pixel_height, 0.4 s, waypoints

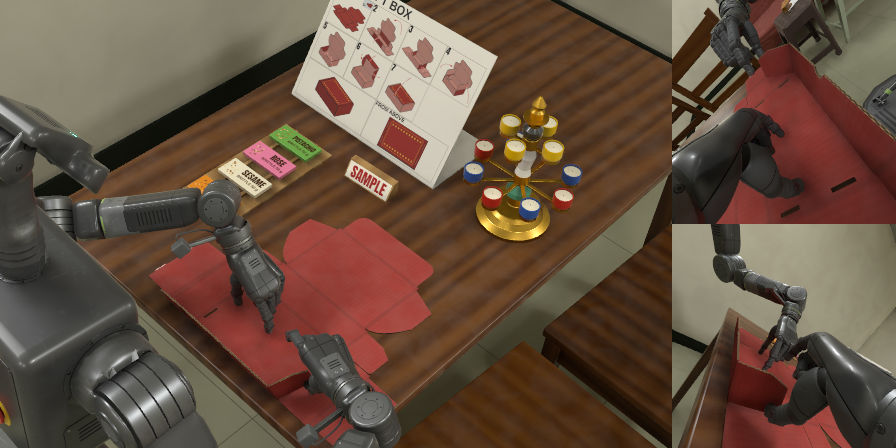R 3 1400 1032, -33 76 55, -39 -65 66, 47, tips 14 4 123, 15 89 123, 7 43 75, -10 40 66, -21 39 60. L -82 1450 1170, 0 100 2, -69 -1 72, 46, tips 15 -5 124, 15 -88 126, 6 -44 74, -10 -40 66, -21 -39 59. Base. Camera 1468, 3 72 69, 100 -5 0

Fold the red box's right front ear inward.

R271344061500472500498t497502499i500499500m500501500r500500501l500500500 L250316007502500504498t500500500i503504500m500500500r500500500l500500500 B500500500
